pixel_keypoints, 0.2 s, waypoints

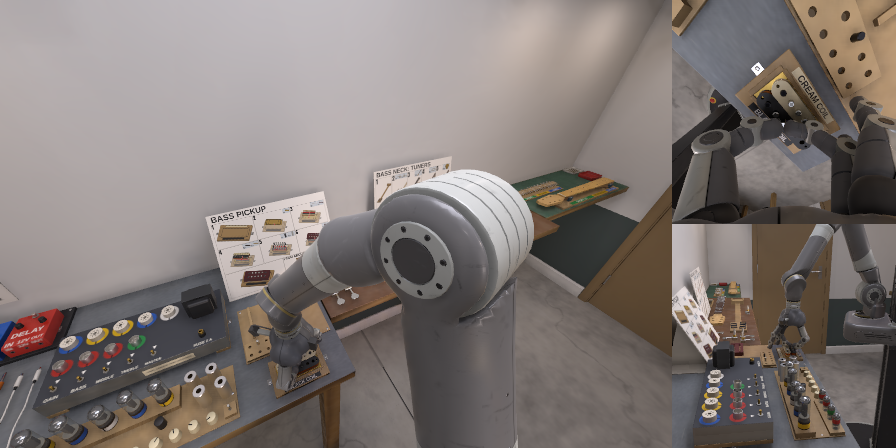R -105 376 693, 1 81 59, 26 -57 78, 0, tips 0 -14 158, 30 94 177, 0 10 160, -30 94 176. Base. Camera 745, 0 -81 -58

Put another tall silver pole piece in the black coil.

R454674501457718496462703505t500504498i500500500m500495498r500500500 B500500500
